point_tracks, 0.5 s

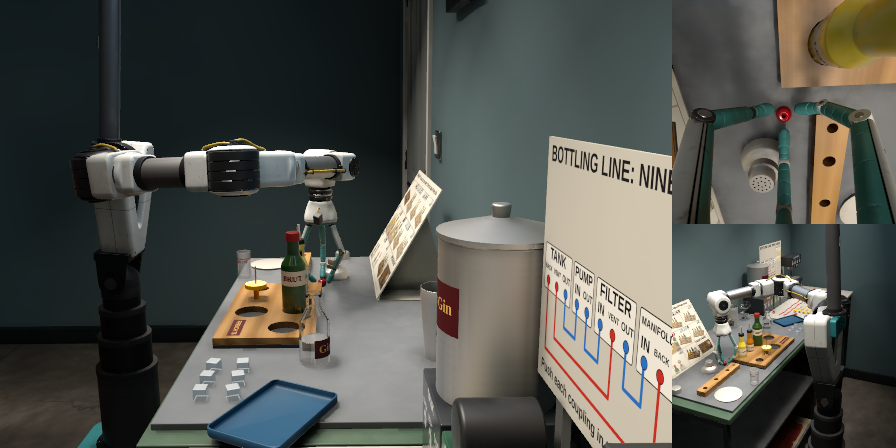R -36 138 1604, 1 98 19, -84 -9 54, 31, tips 0 -21 199, 19 11 199, -19 11 199. Base. Camera 481, -2 -98 -19
0: (320.0, 231.2, 1.581)
1: (329.0, 278.1, 1.590)
2: (312.8, 275.4, 1.618)
3: (0.000, -0.021, 0.199)
4: (0.019, 0.011, 0.199)
5: (-0.019, 0.011, 0.199)
base: (0.000, 0.000, 0.000)

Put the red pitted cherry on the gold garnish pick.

0: (320.3, 234.9, 1.583)
1: (328.3, 281.5, 1.594)
2: (314.3, 279.1, 1.618)
3: (0.000, -0.016, 0.200)
4: (0.014, 0.009, 0.199)
5: (-0.016, 0.009, 0.199)
